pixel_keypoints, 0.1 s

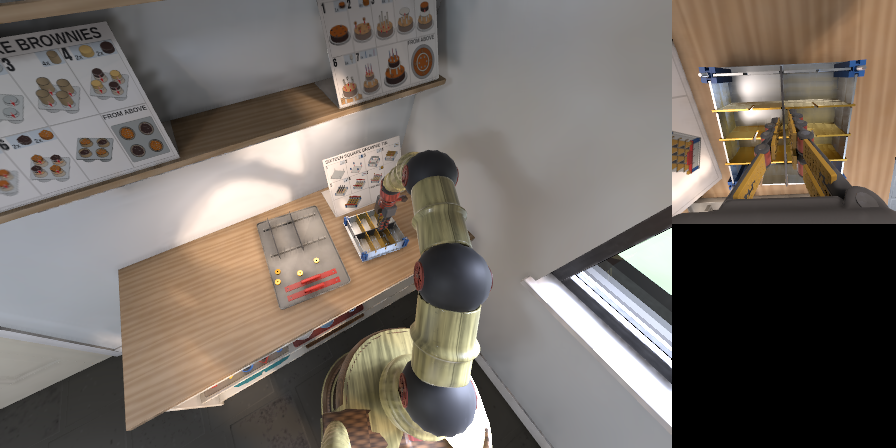R 212 6 1177, 0 56 83, 36 77 -52, 13. Base. Camera 1866, 0 -56 -83

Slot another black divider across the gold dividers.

R549470471542490474545498473 B500500500
